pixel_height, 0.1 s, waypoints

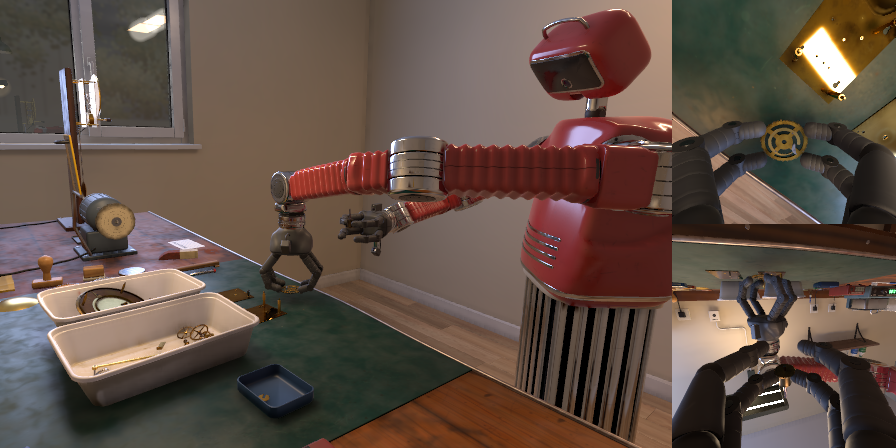R 41 234 1088, -60 0 -80, 80 0 -60, 31, tips 18 -23 147, 18 23 146, -18 14 144, -18 -12 144. L -92 354 980, 0 100 0, -100 0 9, 36, tips 19 27 130, 18 -26 130, -18 -25 130, -18 26 131. Camera 375, 0 20 98, 100 -2 0

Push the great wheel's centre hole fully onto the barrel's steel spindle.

R349229141500500500499t500500500i500500500m500488494r500512495 L292260091502478498486t500490496i500517492m500517492r500483492
